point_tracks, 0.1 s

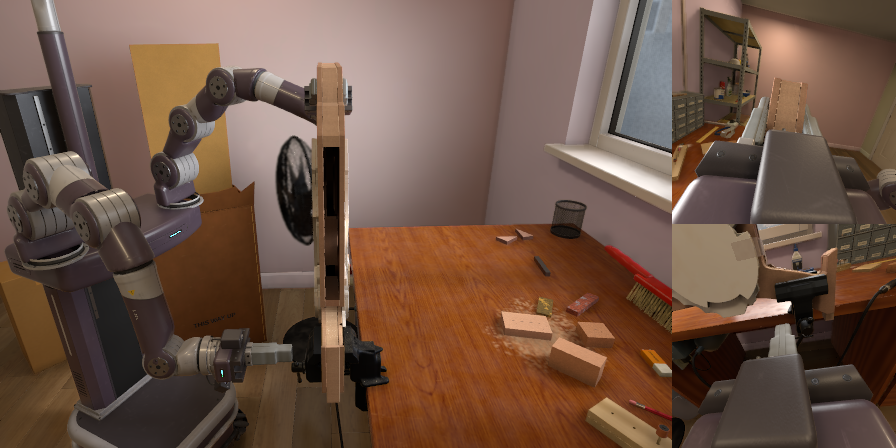R -94 241 793, 100 -2 2, 3 39 -92, 0. L -13 -245 764, 3 5 -100, -100 1 -3, 41. Camera 562, -1 -92 -39
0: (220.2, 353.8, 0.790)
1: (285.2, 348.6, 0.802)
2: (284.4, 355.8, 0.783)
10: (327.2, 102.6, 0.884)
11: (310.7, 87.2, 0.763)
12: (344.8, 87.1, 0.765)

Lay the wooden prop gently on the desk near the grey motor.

0: (213.6, 336.3, 0.759)
1: (281.4, 330.8, 0.771)
2: (280.4, 337.8, 0.752)
10: (326.5, 100.0, 0.883)
11: (321.3, 84.4, 0.763)
12: (332.9, 84.2, 0.764)
